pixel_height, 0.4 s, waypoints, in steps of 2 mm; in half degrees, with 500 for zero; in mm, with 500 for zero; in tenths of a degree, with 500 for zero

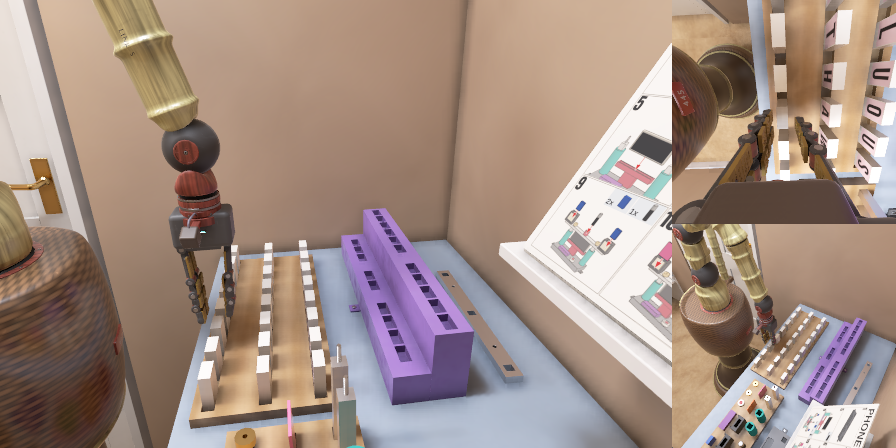R -218 398 611, 0 100 0, 99 0 13, 31. Base. Camera 1303, -1 38 93, 100 2 0

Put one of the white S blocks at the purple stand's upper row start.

R215319437500500500500 B500500500
